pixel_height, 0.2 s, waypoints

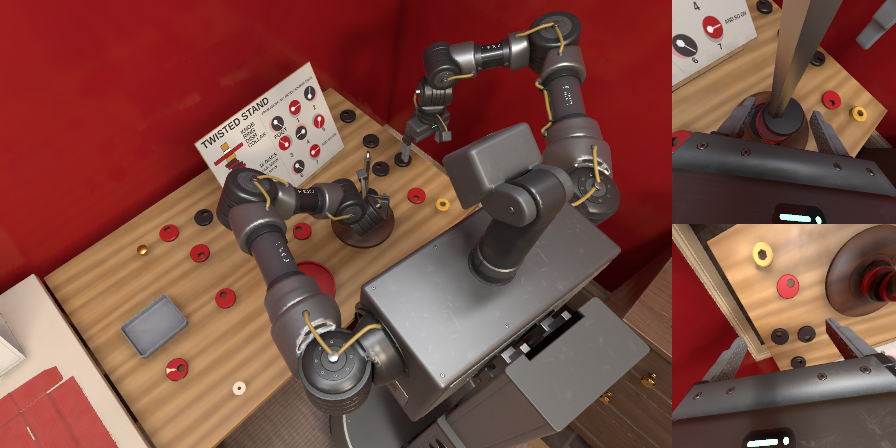R 234 1023 859, 0 100 0, -82 0 -57, 110. L 82 1070 728, 11 67 74, 99 0 -15, 76. Base. Camera 1210, -1 86 51, 100 1 0

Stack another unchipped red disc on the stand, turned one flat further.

R421146187 L364199157500500500500 B500500500
